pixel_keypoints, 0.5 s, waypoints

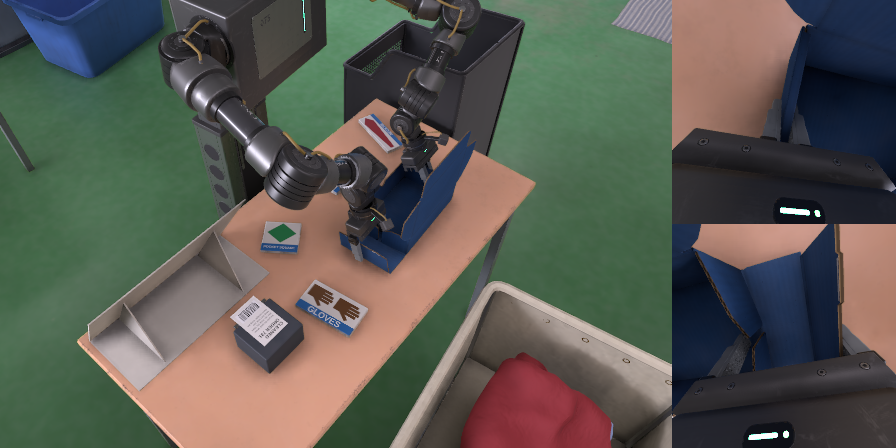R 92 49 1516, 17 66 73, -59 66 -46, 100. L 270 -124 1649, 38 76 52, -60 63 -49, 9. Base. Camera 1252, -1 -62 -78

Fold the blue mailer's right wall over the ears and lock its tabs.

R527484506547507504523553504 L579386503589440504594434502
